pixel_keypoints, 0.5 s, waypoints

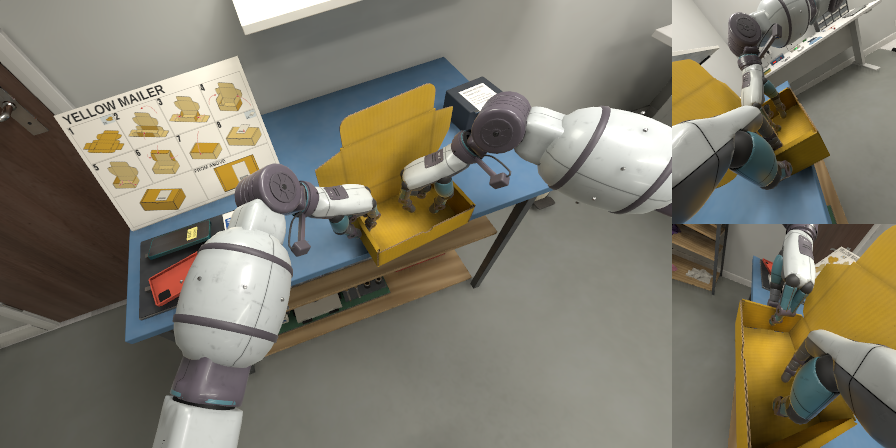R 199 -40 743, 16 55 82, -97 -7 23, 15, tips 21 33 153, 23 82 154, 9 54 93. L 51 13 703, 24 48 84, -86 52 -5, 0, tips 23 -51 151, 24 -75 153, 9 -56 78. Base. Camera 1426, -12 -54 -83

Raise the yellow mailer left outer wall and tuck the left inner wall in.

R587431525595481518577481521t500501500i500501501m500500500 L526453514518511501529504510t503472487i503521493m500500501 B500500500
